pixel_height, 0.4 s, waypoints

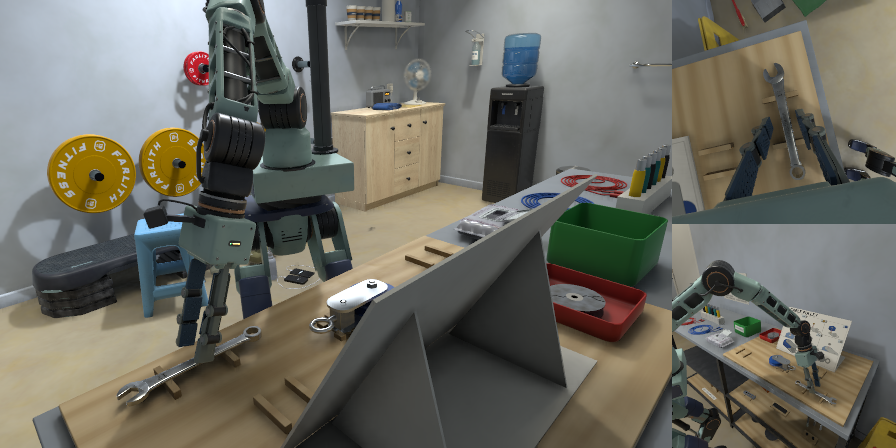R -211 358 519, -25 94 -24, -69 0 72, 43. Base. Camera 424, -1 35 94, 100 4 0

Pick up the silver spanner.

R198353040500501500498 B500500500
